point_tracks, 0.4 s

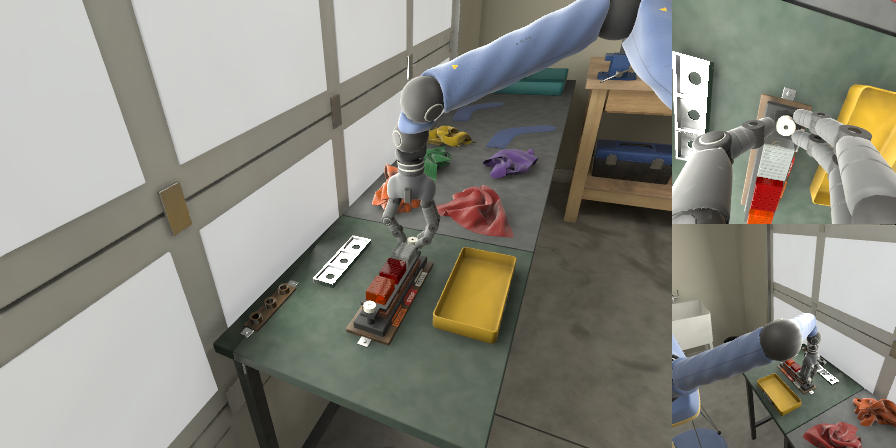R 188 32 1046, 10 85 51, 95 8 -31, 23, tips 0 -23 177, 15 22 178, -15 22 178. Base. Camera 1465, -9 -86 -51
0: (410.2, 192.7, 0.985)
1: (402.0, 235.0, 1.053)
2: (419.2, 236.5, 1.040)
3: (0.000, -0.023, 0.177)
4: (0.015, 0.022, 0.178)
5: (-0.015, 0.022, 0.178)
base: (0.000, 0.000, 0.000)

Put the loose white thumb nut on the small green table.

0: (410.2, 191.9, 0.983)
1: (406.1, 234.8, 1.047)
2: (415.1, 235.0, 1.042)
3: (0.000, -0.019, 0.176)
4: (0.015, 0.014, 0.178)
5: (-0.015, 0.017, 0.178)
base: (0.000, 0.000, -0.001)
